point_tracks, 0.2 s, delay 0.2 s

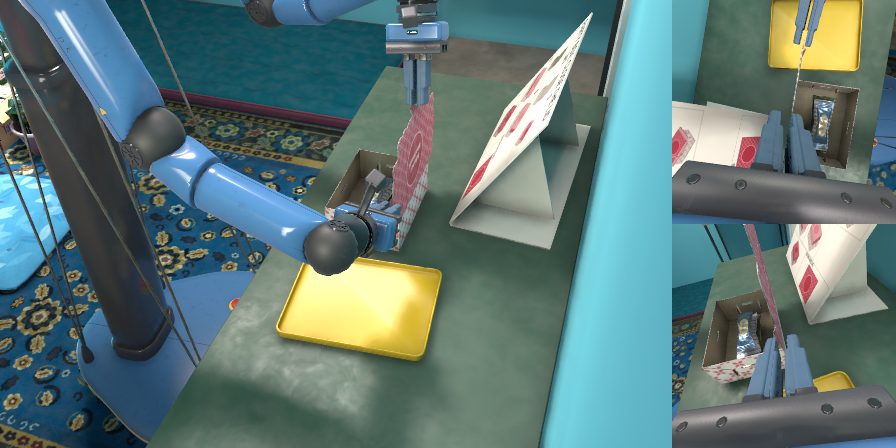R 89 -20 1235, 43 -24 87, 89 26 -37, 10. L 138 -215 1258, 3 97 26, -91 -8 40, 10. Base. Camera 956, -5 -75 -66
0: (359.3, 228.9, 1.130)
1: (379.9, 208.9, 1.240)
2: (396.5, 213.6, 1.229)
10: (416.1, 23.2, 1.227)
11: (408.0, 96.2, 1.264)
12: (424.9, 96.4, 1.252)
base: (0.000, 0.000, 0.000)

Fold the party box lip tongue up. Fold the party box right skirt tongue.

0: (369.3, 230.7, 1.124)
1: (382.2, 210.0, 1.237)
2: (399.4, 213.5, 1.228)
10: (422.9, 23.0, 1.222)
11: (409.8, 95.6, 1.262)
12: (426.9, 96.9, 1.251)
